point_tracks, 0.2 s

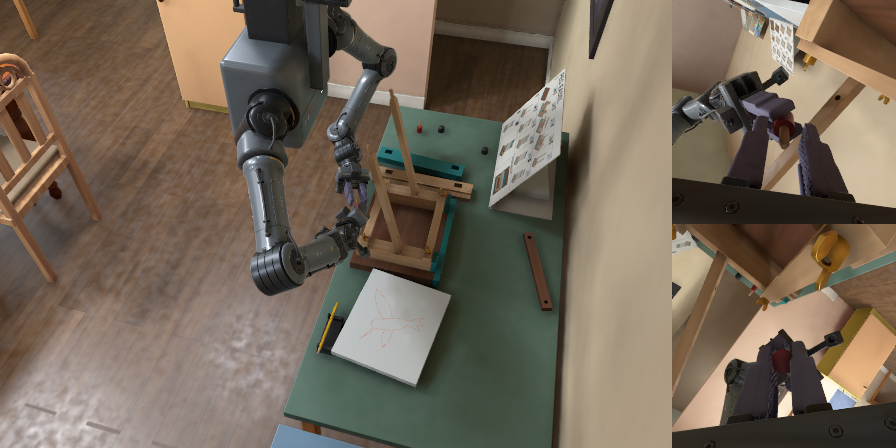R 68 -44 1768, 26 -42 87, -68 56 47, 17. L 65 -70 1791, 15 74 -66, 96 4 26, 30. Base. Camera 1464, -2 -66 -75
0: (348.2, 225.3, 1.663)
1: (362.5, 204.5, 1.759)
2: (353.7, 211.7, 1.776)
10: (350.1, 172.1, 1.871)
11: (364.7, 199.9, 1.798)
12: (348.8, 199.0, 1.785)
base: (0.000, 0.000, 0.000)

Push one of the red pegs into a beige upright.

0: (348.2, 225.3, 1.663)
1: (360.5, 206.1, 1.763)
2: (355.7, 209.9, 1.772)
10: (349.9, 171.3, 1.874)
11: (364.4, 199.0, 1.802)
12: (348.5, 198.2, 1.789)
